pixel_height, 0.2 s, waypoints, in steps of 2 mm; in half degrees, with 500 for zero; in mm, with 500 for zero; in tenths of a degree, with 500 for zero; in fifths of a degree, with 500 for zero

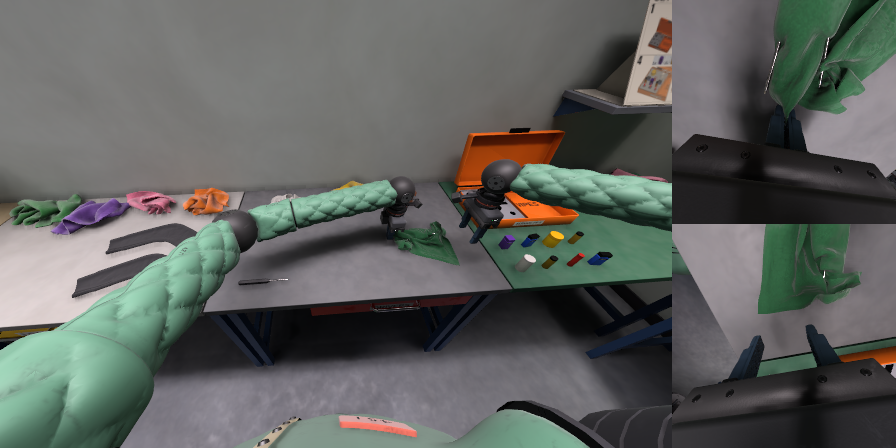R 428 530 500, 0 100 0, -8 0 100, 60. L 200 627 576, 0 100 0, 9 0 -100, 3. Base. Head -5 44. Camera 1441, 0 70 71, 100 0 0

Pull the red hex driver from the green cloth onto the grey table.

R468230457501500501500 L390231417500500500499 B500500500
